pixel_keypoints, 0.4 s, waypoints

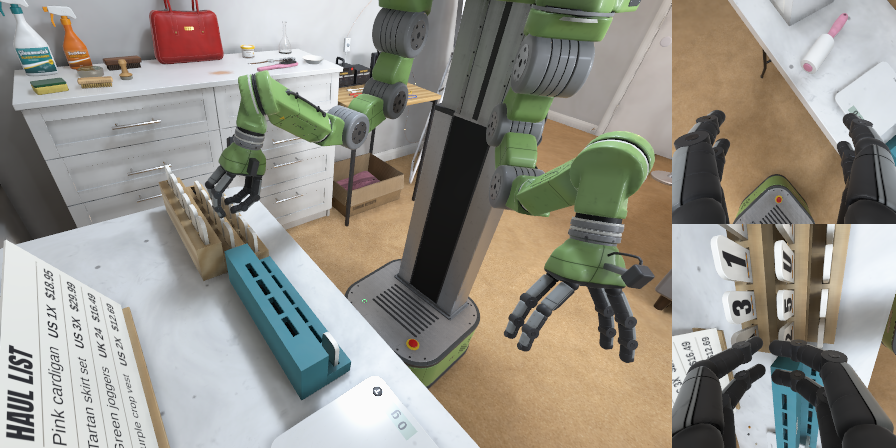R -230 -36 793, -32 85 41, 76 -3 65, 8, tips 18 -31 146, 18 -7 134, -18 -7 135, -18 -31 147. L 335 169 513, -13 98 15, -99 -13 -5, 126, tips 18 74 147, 18 -74 147, -18 -74 147, -18 74 147. Base. Camera 611, 6 -80 -60

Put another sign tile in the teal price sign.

R410438547395508547404507541i500500500m500500500r500500500 L749554500 B500500500
